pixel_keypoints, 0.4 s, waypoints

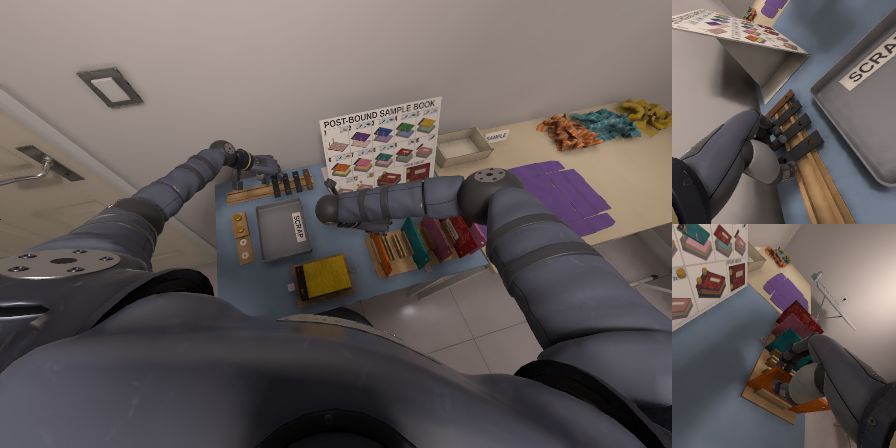R 122 14 699, 20 48 86, 95 -32 -5, 17, tips 15 31 124, 23 62 125, 6 63 125, -9 40 66, -21 39 59. L -239 -163 857, -4 30 95, -96 24 -12, 19, tips 15 -23 124, 16 -71 125, 7 -43 74, -10 -40 66, -21 -39 60. Base. Head 13 63. Camera 735, 0 -45 -89

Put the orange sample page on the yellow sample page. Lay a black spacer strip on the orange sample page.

R535474500533507500542503501t500505500i500496500m500495500r500500500l500500500 L430413511434439510441436508t501494499i500504499m500500498r500500498l500500498 B500500500
